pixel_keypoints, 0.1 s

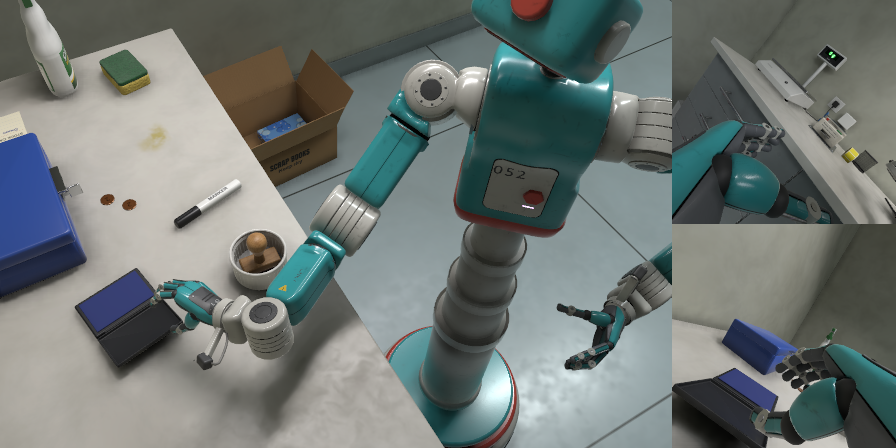R -234 126 879, -70 39 59, -54 -84 -9, 34, tips 10 9 82, 14 53 83, 3 53 83, -8 53 80, -18 55 72. L 321 152 883, -99 -3 -10, -3 -85 52, 63, tips 10 8 81, 14 -69 82, 3 -70 83, -8 -70 80, -19 -69 68. Camera 859, -1 -61 -79

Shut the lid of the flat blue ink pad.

R385603520344666518324623518t500500500m500499500r500500500l500501500 L806674517720631517732714518
